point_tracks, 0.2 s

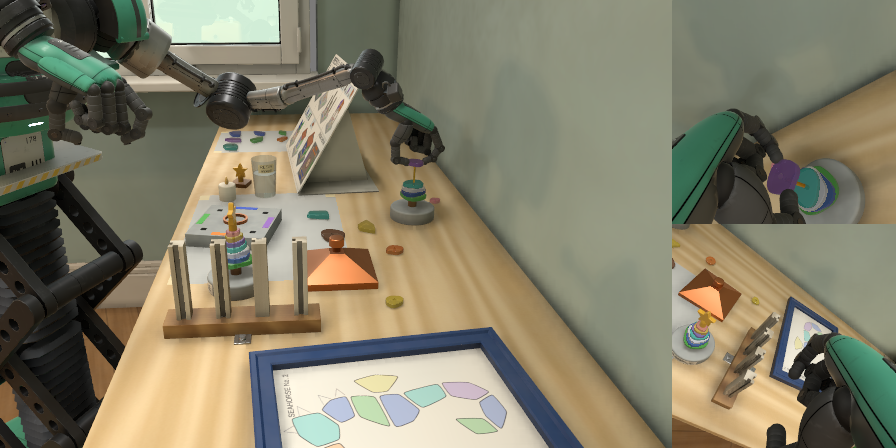R -290 -95 716, -1 92 40, 100 0 2, 30, tips 16 16 107, 16 78 108, 6 44 74, -10 40 66, -22 39 59. L 162 -117 1175, -1 92 40, -96 10 -24, 16, tips 17 -25 107, 17 -67 108, 6 -45 65, -10 -42 58, -22 -41 52. Base. Camera 1268, 0 -92 -40
0: (85.6, 45.7, 0.668)
1: (81.1, 146.1, 0.715)
2: (121.4, 146.4, 0.716)
3: (0.016, 0.016, 0.107)
4: (0.016, 0.078, 0.108)
5: (0.006, 0.044, 0.074)
6: (-0.010, 0.040, 0.066)
7: (-0.022, 0.039, 0.059)
10: (418.2, 106.6, 1.127)
11: (406.0, 166.0, 1.170)
12: (422.6, 164.7, 1.179)
13: (0.017, -0.025, 0.107)
14: (0.017, -0.067, 0.108)
15: (0.006, -0.045, 0.065)
16: (-0.010, -0.042, 0.058)
17: (-0.022, -0.041, 0.052)
base: (0.000, 0.000, 0.000)

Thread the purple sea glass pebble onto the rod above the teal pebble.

0: (85.7, 45.7, 0.668)
1: (81.2, 146.1, 0.715)
2: (121.5, 146.3, 0.716)
3: (0.016, 0.015, 0.107)
5: (0.006, 0.044, 0.073)
6: (-0.010, 0.041, 0.066)
7: (-0.021, 0.039, 0.059)
10: (417.9, 109.4, 1.129)
11: (409.5, 168.3, 1.174)
12: (419.1, 167.5, 1.179)
13: (0.017, -0.027, 0.105)
14: (0.018, -0.062, 0.106)
16: (-0.011, -0.041, 0.058)
17: (-0.021, -0.041, 0.052)
